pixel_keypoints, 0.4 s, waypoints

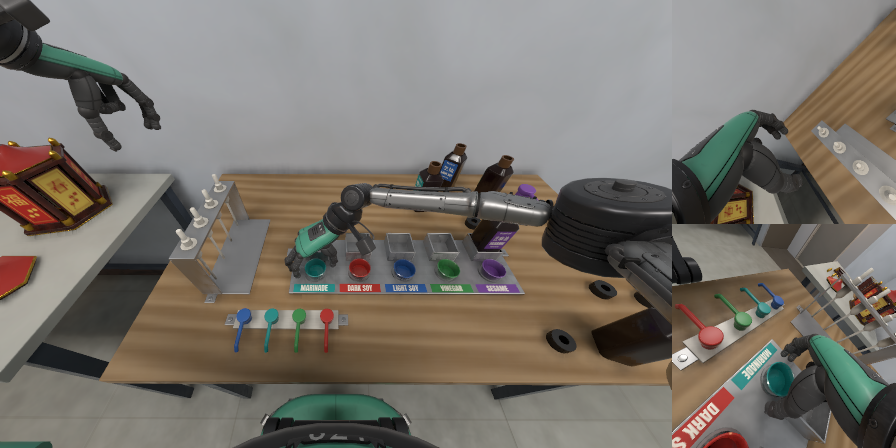R -52 107 557, 0 68 74, -97 19 -17, 75, tips 15 2 124, 24 92 126, 6 92 125, -10 41 65, -21 39 59. L -366 -167 404, -1 68 73, -21 72 -67, 67, tips 15 -6 125, 24 -87 125, 6 -88 125, -10 -40 66, -21 -39 60. Base. Head 0 41. Camera 517, 0 -68 -74

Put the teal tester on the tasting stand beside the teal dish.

R482473409507526419463533429t500500500i500500500m500500500r500500501l500500501 L242237499278377504315347495t500500500i500500500m500500500l500500500 B500500500
